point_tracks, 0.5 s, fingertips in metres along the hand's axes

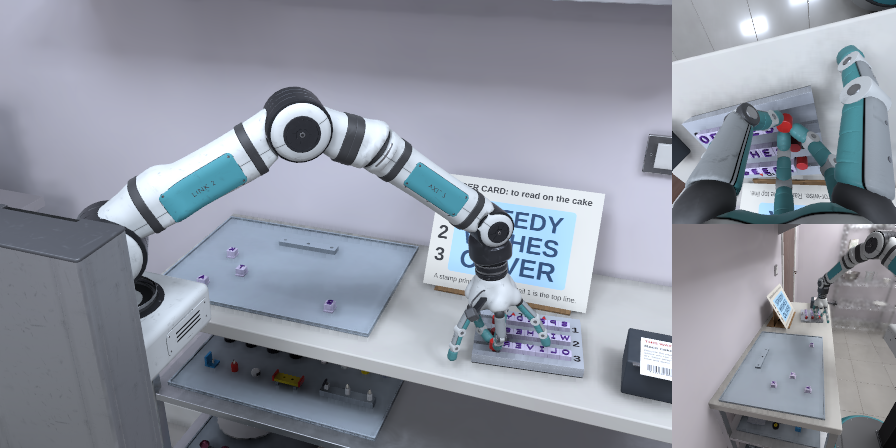R 311 225 1365, 14 89 42, -5 -42 91, 14, tips 0 -15 145, 90 -29 145, 9 13 145, -9 12 145, -90 -29 145. Base. Camera 860, -2 -89 -45
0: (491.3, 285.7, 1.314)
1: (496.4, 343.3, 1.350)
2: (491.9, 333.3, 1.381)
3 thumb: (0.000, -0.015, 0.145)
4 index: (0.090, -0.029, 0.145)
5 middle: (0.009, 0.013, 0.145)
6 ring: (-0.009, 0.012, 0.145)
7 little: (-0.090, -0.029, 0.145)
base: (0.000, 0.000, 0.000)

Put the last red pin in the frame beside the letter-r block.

0: (490.5, 288.9, 1.317)
1: (494.5, 344.2, 1.359)
2: (491.9, 338.4, 1.377)
3 thumb: (0.000, 0.000, 0.136)
5 middle: (0.001, 0.001, 0.138)
6 ring: (0.000, 0.001, 0.138)
7 little: (-0.089, -0.029, 0.145)
